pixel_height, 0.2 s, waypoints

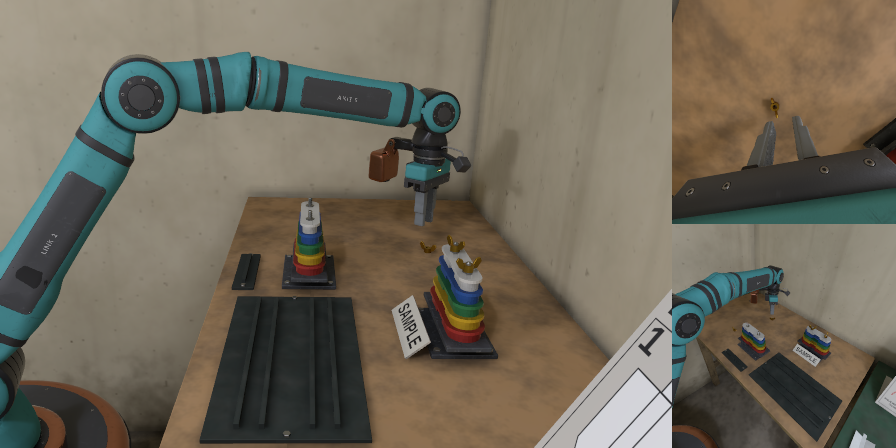R 197 386 1162, -1 100 0, -60 -1 -80, 25. Camera 465, 1 33 94, 100 -3 0

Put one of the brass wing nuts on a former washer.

R429228054501503500500
